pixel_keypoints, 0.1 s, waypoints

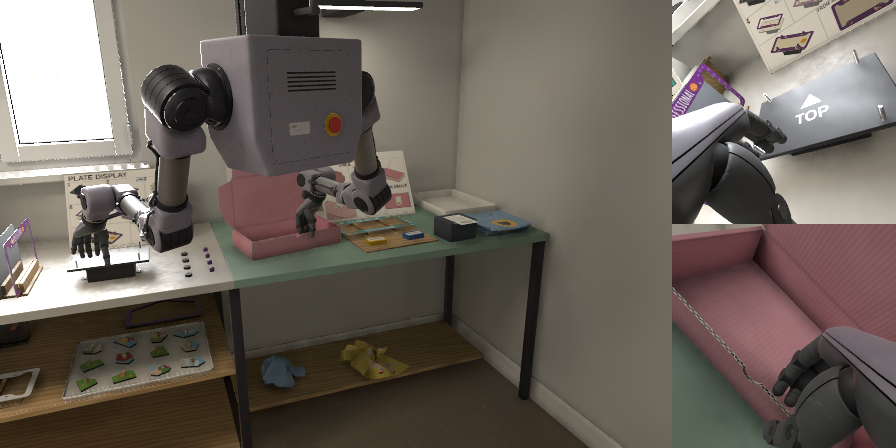R -100 36 1818, 14 98 12, -69 1 73, 23, tips 15 27 124, 22 66 125, 5 64 125, -12 63 122, -32 64 110. L -692 99 1476, 2 96 29, 68 20 -71, 96, tips 15 12 123, 26 -105 124, 5 -106 125, -16 -106 122, -40 -102 103. Base. Camera 610, -2 -96 -29

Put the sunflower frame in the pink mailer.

R467465500474513502469513498t500501500i500500500m500501500r500501500l499503500 L259490500 B500501500
